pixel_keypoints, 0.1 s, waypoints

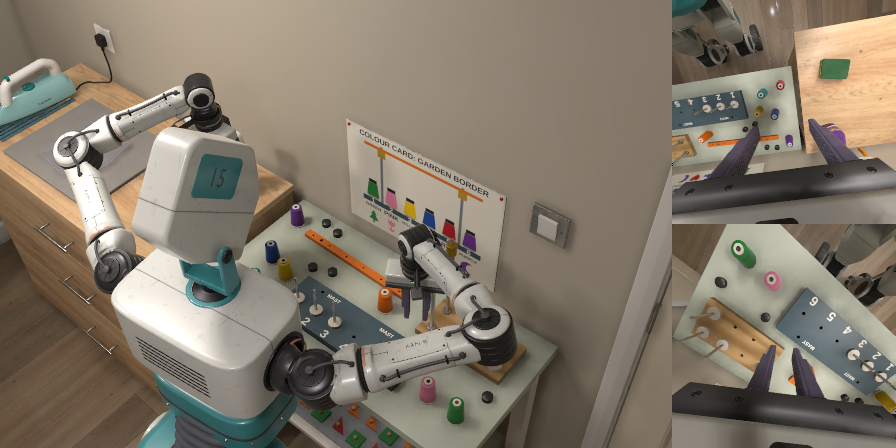R 183 202 1784, 7 64 76, -98 -11 18, 30. L -266 -118 1883, 12 66 74, -74 -44 50, 90. Base. Camera 1554, -6 -71 -70

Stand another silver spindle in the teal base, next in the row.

R601595490611642490589638490 L378371500374412500405440500 B500500500
